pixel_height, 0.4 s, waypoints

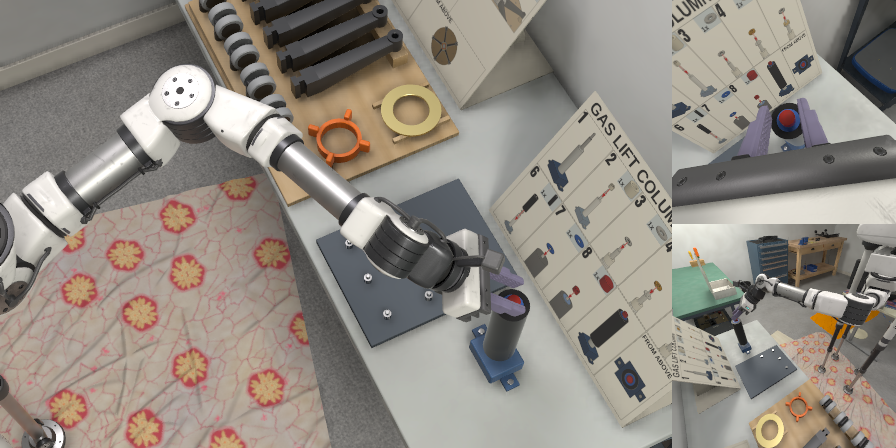R 230 1434 624, 75 66 -2, -3 0 -100, 32. Base. Camera 1682, -1 89 46, 100 1 0

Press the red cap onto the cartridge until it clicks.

R512297238499499499500 B500500500
